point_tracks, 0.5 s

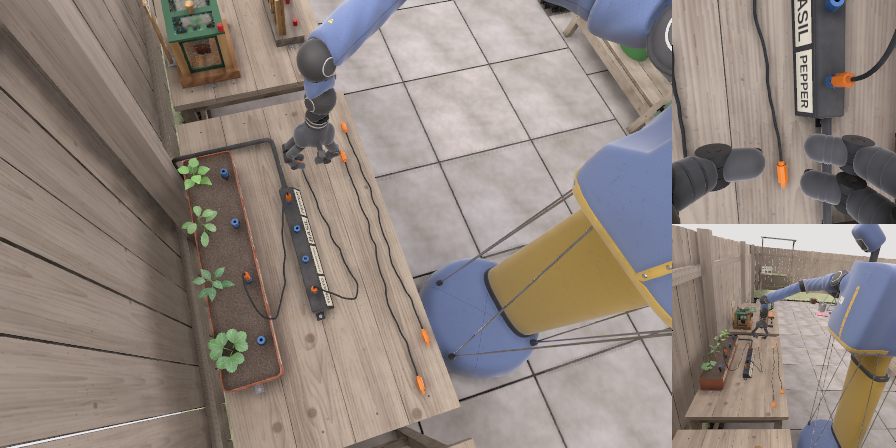R -79 -181 1178, -16 44 88, -97 11 -23, 28, tips 0 -26 159, 15 24 160, -15 24 160. Base. Camera 1170, 5 -37 -93
0: (312.8, 135.8, 1.072)
1: (316.3, 161.1, 1.184)
2: (300.4, 162.2, 1.173)
3: (0.000, -0.026, 0.159)
4: (0.015, 0.024, 0.160)
5: (-0.015, 0.024, 0.160)
base: (0.000, 0.000, 0.000)

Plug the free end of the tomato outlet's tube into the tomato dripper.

0: (298.8, 131.4, 1.165)
1: (307.5, 151.5, 1.280)
2: (293.2, 155.3, 1.273)
3: (0.000, -0.026, 0.158)
4: (0.015, 0.025, 0.160)
